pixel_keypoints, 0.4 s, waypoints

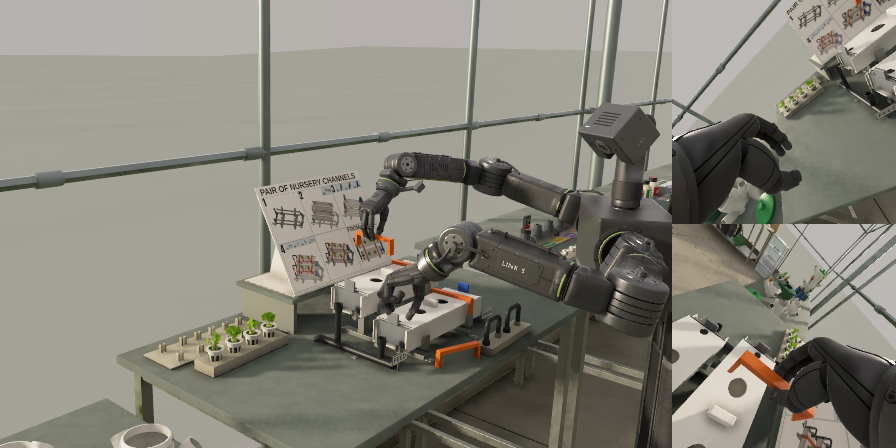R 100 30 1840, -5 97 22, -72 12 -68, 11, tips 12 27 104, 20 51 105, 5 51 105, -8 35 48, -18 35 43. L 123 168 1364, -14 94 30, 85 27 -45, 27, tips 13 -20 104, 20 -59 105, 6 -59 105, -8 -34 55, -18 -33 50. Base. Camera 1545, 2 -97 -24

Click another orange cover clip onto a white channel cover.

R532481470531549469526551472t502515495i499492497m499493496r500500500l500500500 L573542500574636499551622501t500500500i500499500m500499500r500500500l500500500 B500500500
